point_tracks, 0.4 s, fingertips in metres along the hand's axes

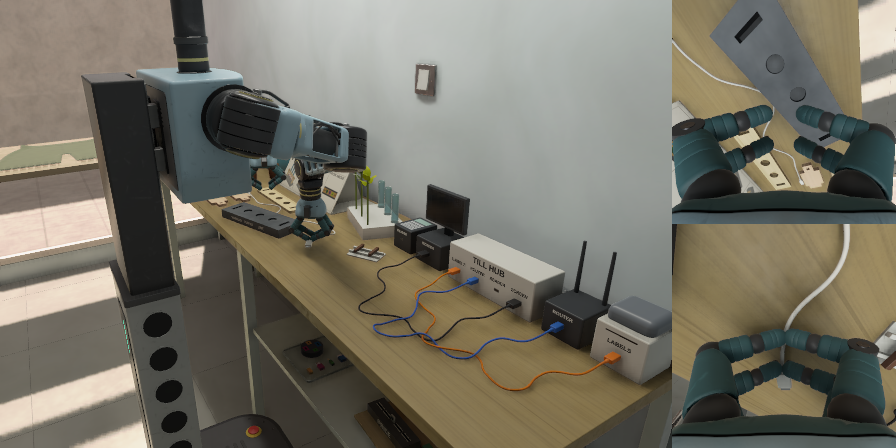R -68 50 1445, 2 93 37, 98 5 -18, 0, tips 19 -5 110, 19 8 110, -19 6 109, -19 -10 109. L -223 -106 1599, 2 93 37, -99 8 -15, 19, tips 19 18 109, 19 -18 109, -19 -18 109, -19 18 109. Base. Camera 602, -2 -93 -37
0: (309.8, 201.0, 1.400)
1: (308.0, 240.3, 1.447)
2: (314.8, 240.7, 1.443)
3 thumb: (0.019, -0.005, 0.110)
4 index: (0.019, 0.008, 0.110)
5 middle: (-0.019, 0.006, 0.109)
6 ring: (-0.019, -0.010, 0.109)
10: (261.9, 152.4, 1.555)
11: (258.3, 189.9, 1.596)
12: (270.8, 189.0, 1.602)
13 thumb: (0.019, 0.018, 0.109)
14 index: (0.019, -0.018, 0.109)
15 middle: (-0.019, -0.018, 0.109)
16 ring: (-0.019, 0.018, 0.109)
base: (0.000, 0.000, 0.000)

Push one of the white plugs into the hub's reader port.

0: (303.2, 170.9, 1.339)
1: (301.5, 213.2, 1.383)
2: (308.8, 213.2, 1.382)
3 thumb: (0.019, -0.001, 0.106)
4 index: (0.019, 0.001, 0.105)
5 middle: (-0.019, 0.002, 0.106)
6 ring: (-0.019, -0.006, 0.107)
10: (261.8, 152.4, 1.555)
11: (258.3, 189.9, 1.596)
12: (270.8, 189.0, 1.602)
